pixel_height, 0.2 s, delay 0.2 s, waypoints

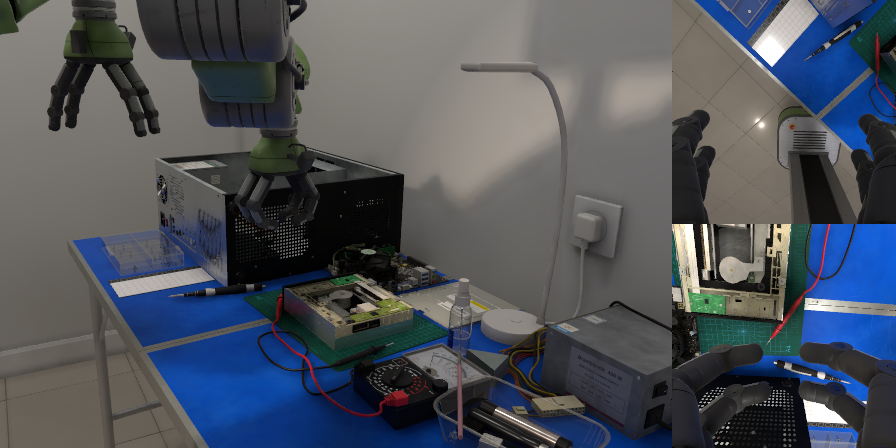R -89 282 945, -1 100 0, -79 -1 -62, 28, tips 18 -24 131, 18 20 131, -18 20 131, -18 -20 130. L -350 116 914, 0 100 0, 96 0 -27, 126, tips 18 74 147, 18 -74 147, -18 -74 147, -18 74 147. Camera 428, 1 28 96, 100 -2 0

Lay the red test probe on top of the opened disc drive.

R273223145500507499489t500504499i500496498m500496498r500504499 L103123311
